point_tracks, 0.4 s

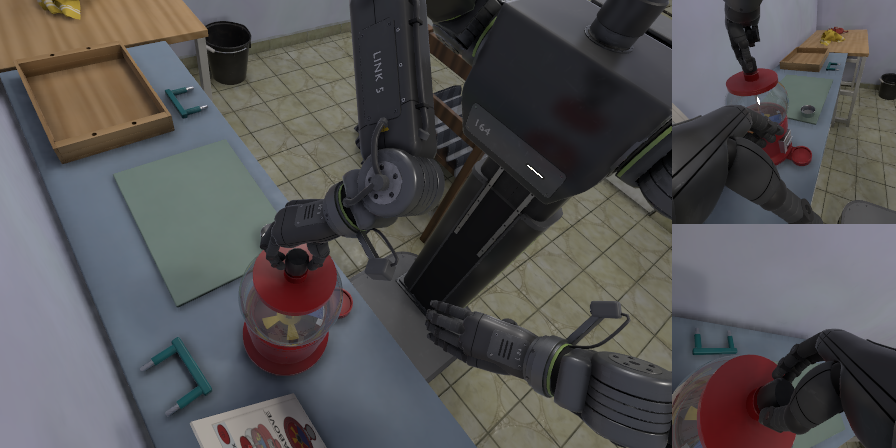R -57 50 527, -15 55 82, -98 -17 -7, 30, tips 12 15 105, 20 56 105, 6 58 106, -8 36 47, -18 36 43. L 187 132 548, -1 2 100, 96 27 0, 81, tips 13 10 103, 18 -89 104, 3 -90 105, -11 -90 102, -24 -88 86. Base. Camera 1528, 16 -57 -80
0: (300.0, 208.4, 0.429)
1: (311.3, 263.4, 0.529)
2: (274.9, 257.4, 0.525)
3: (0.012, 0.015, 0.105)
4: (0.020, 0.056, 0.105)
5: (0.006, 0.058, 0.106)
6: (-0.008, 0.036, 0.047)
7: (-0.018, 0.036, 0.043)
10: (506.0, 340.6, 0.428)
11: (502.5, 326.7, 0.548)
12: (433.6, 307.2, 0.548)
13: (0.013, 0.010, 0.103)
14: (0.018, -0.089, 0.104)
15: (0.003, -0.090, 0.105)
16: (-0.011, -0.090, 0.102)
17: (-0.024, -0.088, 0.086)
base: (0.000, 0.000, 0.000)

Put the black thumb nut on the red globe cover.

0: (303.9, 206.6, 0.430)
1: (310.0, 247.6, 0.542)
2: (280.2, 273.8, 0.512)
3: (0.012, 0.014, 0.105)
4: (0.020, 0.063, 0.105)
5: (0.006, 0.064, 0.106)
6: (-0.008, 0.035, 0.052)
7: (-0.018, 0.034, 0.047)
10: (505.7, 339.3, 0.428)
11: (502.4, 325.9, 0.548)
12: (433.4, 306.4, 0.548)
